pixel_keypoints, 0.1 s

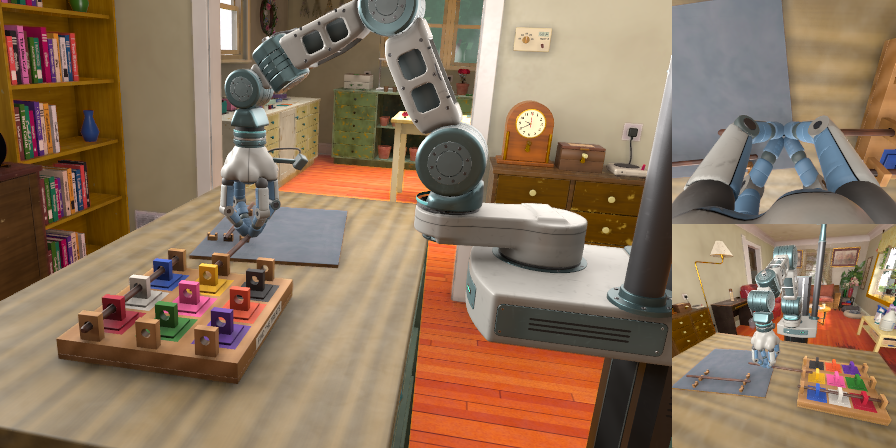R -165 6 1083, -4 96 29, -82 14 -56, 5, tips 0 -12 156, 12 0 157, 0 12 157, -12 0 156. Base. Camera 396, 4 -96 -29

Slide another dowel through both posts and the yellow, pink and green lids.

R408417468413510468403513470t500506497i489500494m500489494r509500495 B500500500
